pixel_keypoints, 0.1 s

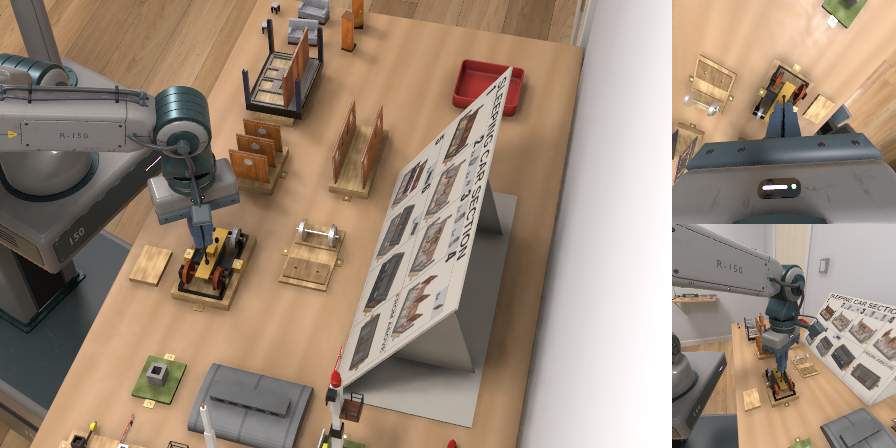R -188 18 1393, 1 64 77, -94 28 -22, 2. Camera 1190, -1 -64 -77

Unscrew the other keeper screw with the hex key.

R355428497372511498361519497
